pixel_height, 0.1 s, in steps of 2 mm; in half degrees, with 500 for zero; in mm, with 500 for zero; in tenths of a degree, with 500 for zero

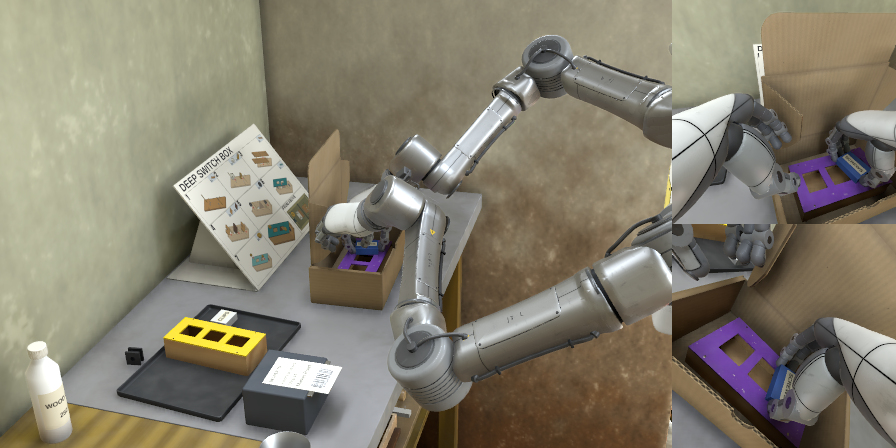R 30 843 1654, 0 100 5, -99 -1 10, 44, tips 13 19 134, 25 78 135, 7 79 135, -11 80 131. L -3 762 1530, 9 82 57, 96 9 -27, 43, tips 14 -21 134, 25 -81 136, 6 -80 135, -11 -81 132. Base. Camera 1803, -2 43 90, 100 4 0

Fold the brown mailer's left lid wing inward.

R365247477500500500486t499503500i500499500m500499500r500499500 L348238522500500500492t501495500i500506500m500505500r500506500 B500500500
